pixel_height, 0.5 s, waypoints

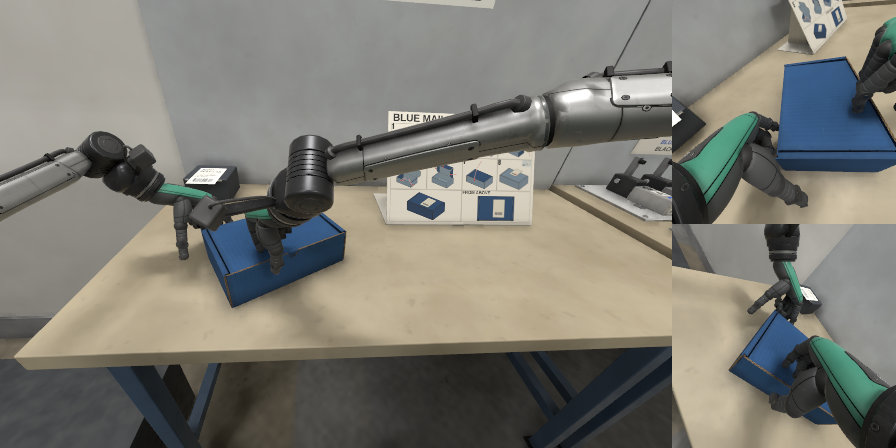R -103 290 346, -4 100 7, -60 -8 80, 28, tips 15 17 124, 15 77 126, 6 44 74, -10 41 66, -22 39 59. L -236 325 430, 31 91 -28, -55 -7 -83, 72, tips 15 12 123, 15 -106 124, 6 -44 74, -10 -40 66, -22 -39 60. Base. Camera 377, 3 53 84, 100 -5 0

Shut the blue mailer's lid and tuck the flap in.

R266250100499500499499t500500500i500498500m500500500r500500499l500500500 L211240052500500500499t500500500i500501500m500500500r500500500l501500499 B500500500
